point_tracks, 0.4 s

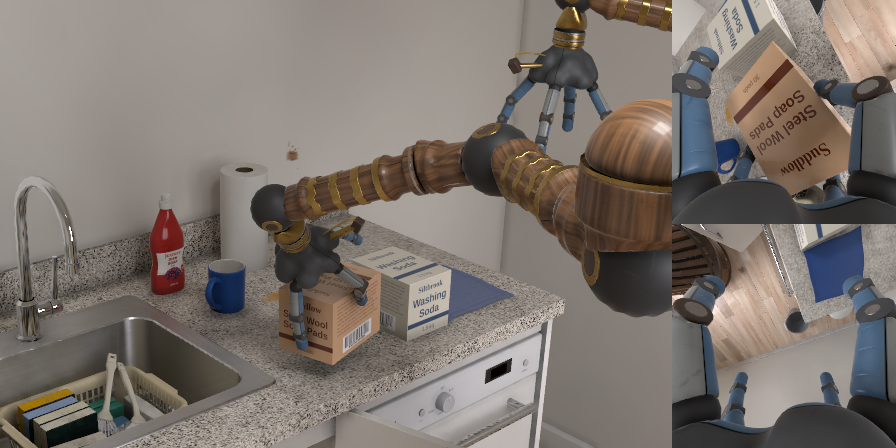R 426 -170 2102, -6 93 37, 42 -31 85, 195, tips 0 -110 179, 109 0 179, 0 109 179, -109 0 179. L -11 124 2043, 33 54 78, 84 21 -50, 115, tips 0 67 179, 116 0 177, -1 -68 179, -119 0 176. Camera 1896, 3 -94 -35
0: (562.2, 75.6, 2.058)
1: (539.1, 149.5, 2.010)
2: (566.7, 123.1, 2.193)
3: (0.000, -0.110, 0.179)
4: (0.109, 0.000, 0.179)
5: (0.000, 0.109, 0.179)
6: (-0.109, 0.000, 0.179)
10: (307.0, 256.2, 1.950)
11: (359.4, 297.5, 2.009)
12: (299.7, 280.1, 2.077)
13: (0.000, 0.067, 0.179)
14: (0.116, 0.000, 0.177)
15: (-0.001, -0.068, 0.179)
16: (-0.119, 0.000, 0.176)

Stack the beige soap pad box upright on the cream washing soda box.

0: (562.7, 75.5, 2.057)
1: (539.6, 149.4, 2.009)
2: (567.1, 122.9, 2.193)
10: (324.2, 219.4, 1.930)
11: (366.9, 256.5, 2.014)
12: (306.2, 247.4, 2.049)
13: (0.000, 0.039, 0.173)
14: (0.116, 0.000, 0.176)
15: (0.000, -0.027, 0.168)
16: (-0.116, 0.000, 0.177)
